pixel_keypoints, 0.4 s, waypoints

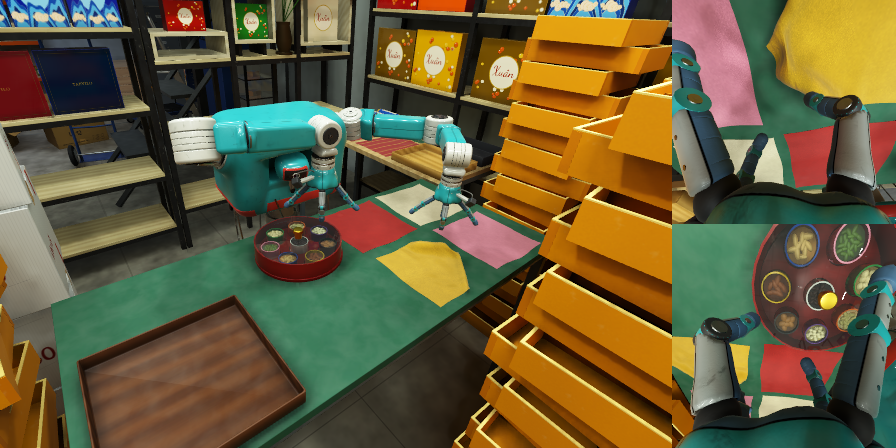R -38 -39 969, -4 85 52, -1 -52 85, 67, tips 0 -42 123, 95 0 110, 0 38 123, -93 0 112. L 329 -11 1110, -3 85 53, -30 49 -82, 60, tips 0 37 123, 96 0 109, 0 -37 123, -96 0 108. Base. Camera 648, 4 -85 -52

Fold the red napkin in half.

R494418515496486526490470503t500508499i500500499m500490498r497500497 L608438510604502505597479514t500500500i500500500m500500500r501500501 B500500500
